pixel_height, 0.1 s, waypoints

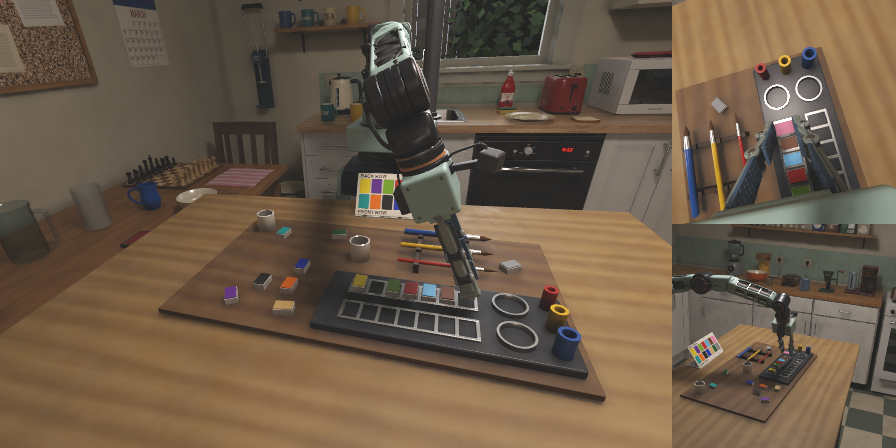R 182 308 421, 39 91 -11, -29 0 -96, 31. Base. Camera 383, -2 45 89, 100 4 0

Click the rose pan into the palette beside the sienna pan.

R465280065500500500469 B499500500
